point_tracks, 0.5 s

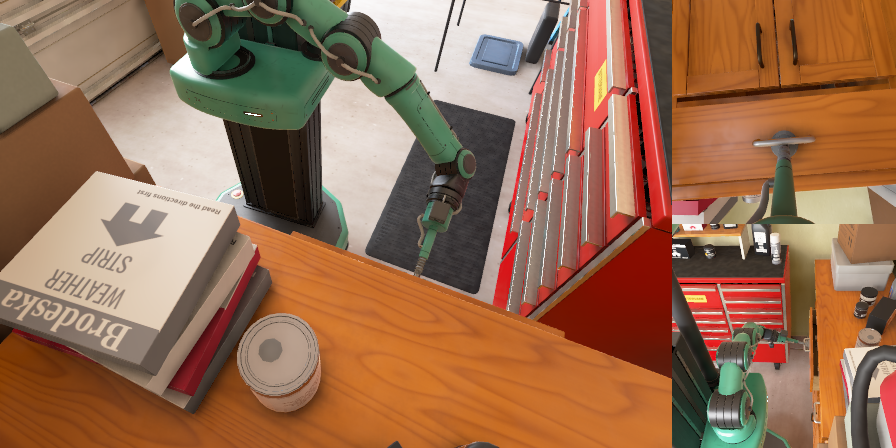R 147 120 697, -38 89 -26, 92 33 -23, 40. Camera 1358, 1 -59 -81
0: (431.6, 229.8, 0.729)
1: (396.9, 280.1, 0.704)
2: (427.3, 291.6, 0.690)

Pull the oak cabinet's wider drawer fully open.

0: (441.4, 199.5, 0.775)
1: (409.4, 245.7, 0.751)
2: (438.1, 255.8, 0.737)
